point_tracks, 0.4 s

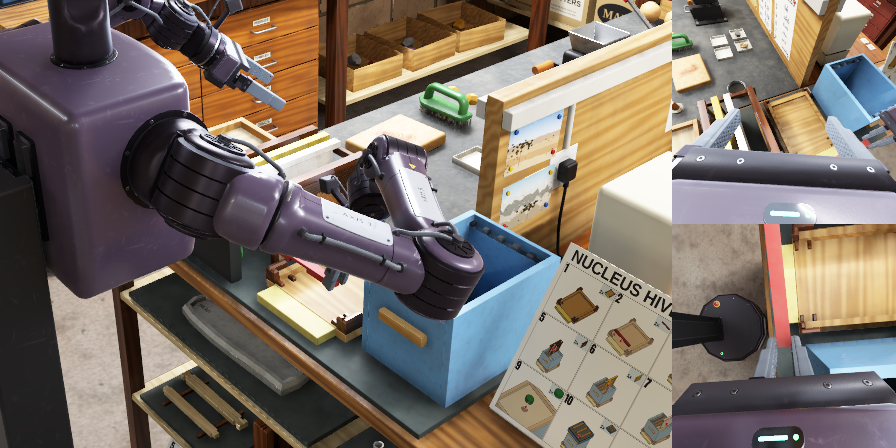R -1 91 1697, -25 64 72, 75 -34 56, 17. L -114 -235 1803, 76 45 47, 23 50 -84, 110. Base. Camera 1148, 2 -85 -53
0: (353.9, 231.7, 1.610)
1: (326.0, 282.3, 1.686)
2: (343.1, 273.9, 1.707)
10: (214.2, 51.8, 1.747)
11: (276.7, 103.1, 1.749)
12: (263.7, 74.2, 1.858)
base: (0.000, 0.000, 0.000)

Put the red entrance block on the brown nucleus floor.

0: (335.3, 218.5, 1.681)
1: (313.3, 265.6, 1.763)
2: (322.3, 261.3, 1.774)
10: (213.9, 51.5, 1.747)
11: (276.3, 102.9, 1.749)
12: (263.4, 73.9, 1.858)
